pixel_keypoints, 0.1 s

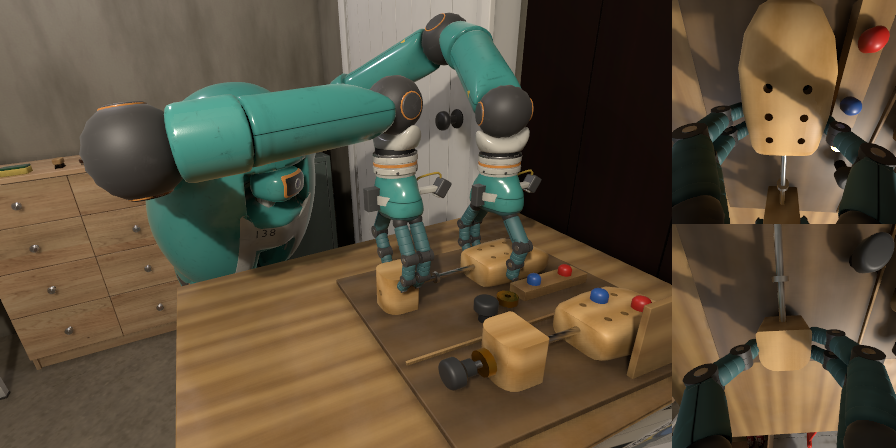R 92 69 555, 8 93 35, 35 30 -89, 49, tips 0 -33 145, 12 33 146, -12 33 146. L 256 57 618, 8 92 38, 33 33 -88, 75, tips 0 48 145, 12 -46 146, -12 -42 147. Base. Camera 1160, -8 -93 -37

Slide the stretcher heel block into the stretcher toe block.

R570447511563553499582574523t500538484i500468490m500468490 L659449504670568516636537494t500455488i500533494m500533493 B500500500
